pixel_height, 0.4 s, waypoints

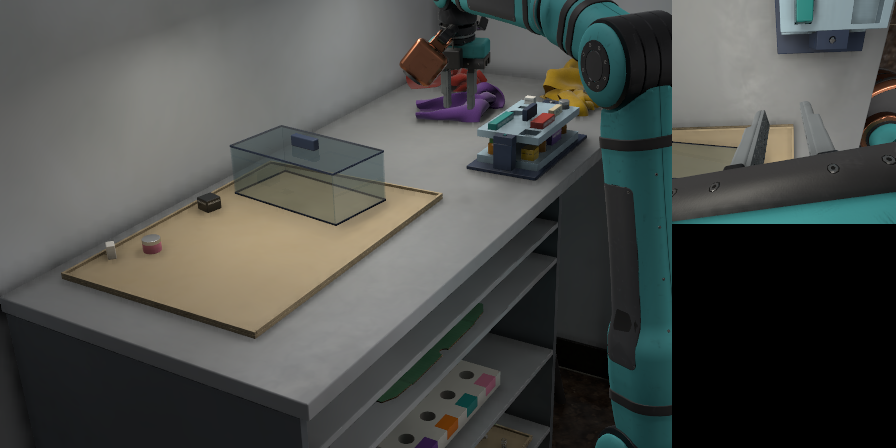R 203 574 1813, 2 100 3, 92 0 -39, 35. Base. Camera 735, -2 41 91, 100 6 0

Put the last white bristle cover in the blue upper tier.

R372116164503479499500 B500500500
